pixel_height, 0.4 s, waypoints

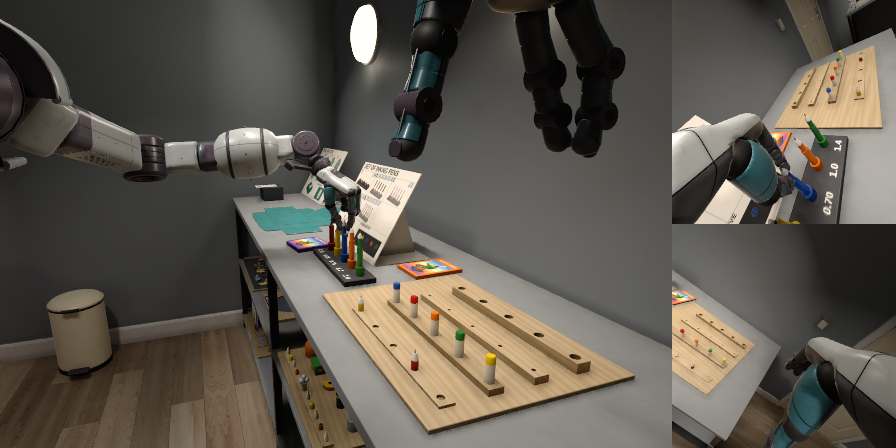R 114 10 314, 0 100 0, 93 0 37, 119, tips 21 -14 152, 30 130 154, 6 130 155. L 22 286 1187, 8 100 -1, -89 8 46, 0, tips 22 -43 153, 25 -70 155, 9 -56 79. Base. Camera 415, 0 23 97, 100 2 0

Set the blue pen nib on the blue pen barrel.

R495131406500500500500 L344224127500500500507t501504500i499496500m500500506 B500500500
